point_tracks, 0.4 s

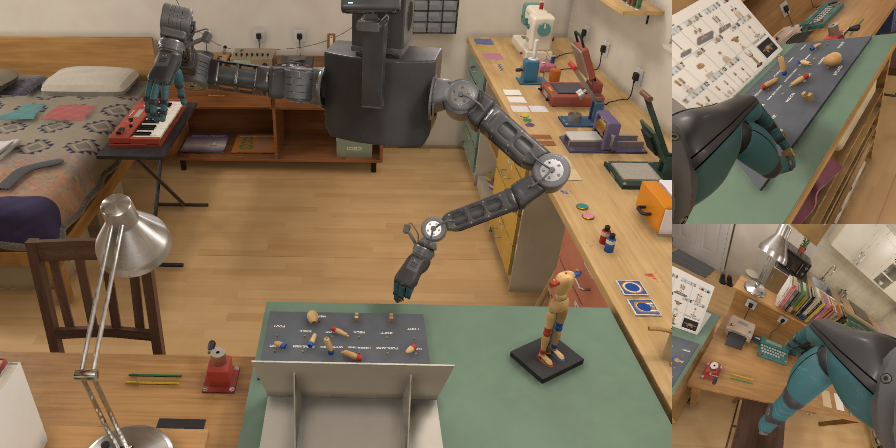R -415 -292 1586, 0 85 52, -28 50 -82, 96, tips 15 -12 123, 21 106 124, 4 106 125, -13 107 122. L 187 212 1827, -12 81 57, 54 -43 72, 3, tips 15 -33 124, 16 -58 126, 7 -44 66, -10 -42 59. Base. Camera 1186, 0 -85 -52
0: (164.3, 60.8, 1.523)
1: (182.3, 99.9, 1.633)
2: (159.4, 115.9, 1.538)
3: (0.015, -0.012, 0.123)
4: (0.021, 0.106, 0.124)
5: (0.004, 0.106, 0.125)
6: (-0.013, 0.107, 0.122)
10: (406.8, 264.0, 1.758)
11: (401.0, 293.6, 1.836)
12: (397.3, 297.8, 1.819)
13: (0.015, -0.033, 0.124)
14: (0.016, -0.058, 0.126)
15: (0.007, -0.044, 0.066)
16: (-0.010, -0.042, 0.059)
base: (0.000, 0.000, 0.000)

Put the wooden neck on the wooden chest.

10: (416.0, 251.7, 1.722)
11: (417.3, 285.9, 1.787)
12: (414.6, 289.6, 1.772)
13: (0.016, -0.040, 0.122)
14: (0.017, -0.052, 0.124)
